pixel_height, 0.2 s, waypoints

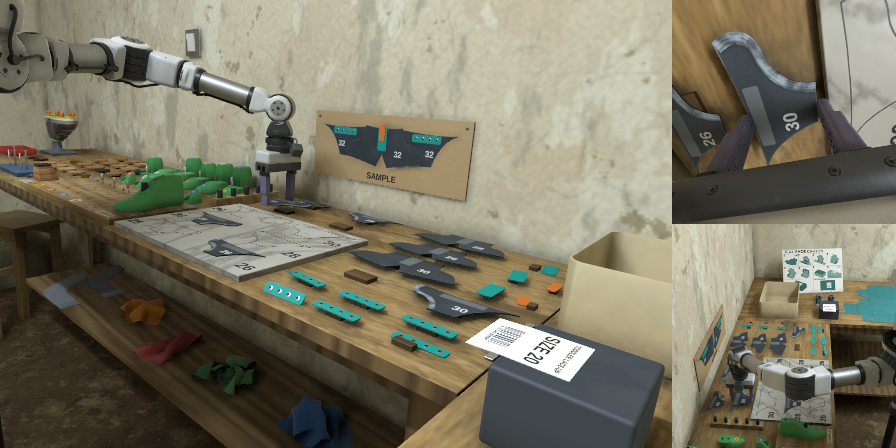R -133 246 1205, -1 100 1, -66 0 -75, 68. Base. Camera 280, 1 24 97, 100 -6 0

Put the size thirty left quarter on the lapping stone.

R269190058500500500490
